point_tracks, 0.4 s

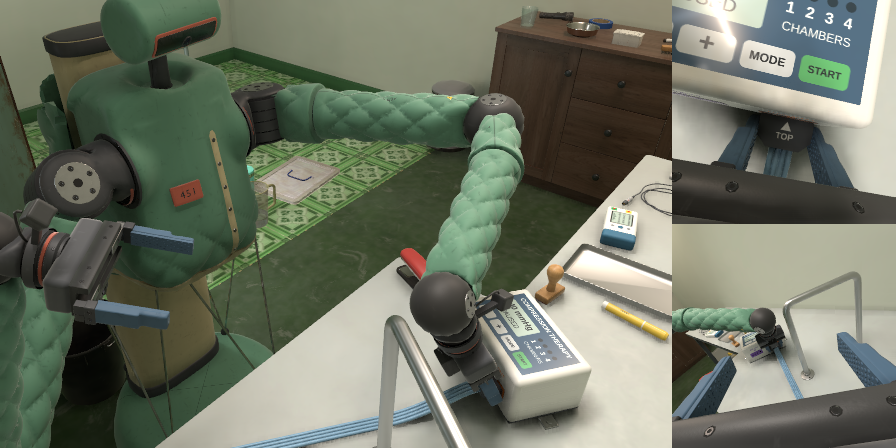R -189 64 665, 98 18 11, -3 62 -78, 110. L 237 252 919, 43 68 59, 25 53 -81, 51. Camera 761, 0 -84 -55
0: (63.1, 260.6, 0.652)
1: (183.6, 241.9, 0.716)
2: (155.2, 321.3, 0.614)
10: (460.8, 339.0, 0.849)
11: (494.6, 399.0, 0.891)
12: (474.1, 365.4, 0.948)

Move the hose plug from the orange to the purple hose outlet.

0: (62.0, 260.6, 0.652)
1: (182.6, 241.8, 0.716)
2: (154.0, 321.1, 0.614)
10: (448.6, 340.6, 0.845)
11: (481.1, 398.4, 0.891)
12: (464.1, 369.3, 0.940)
